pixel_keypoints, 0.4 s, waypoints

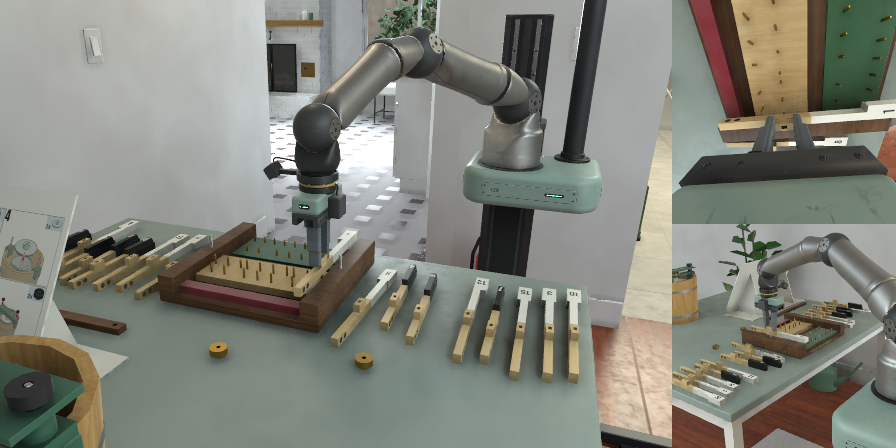R -29 55 953, 1 94 34, 36 -32 87, 25. Base. Camera 464, 0 -94 -34

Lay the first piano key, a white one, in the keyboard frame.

R482456504479560510486548498
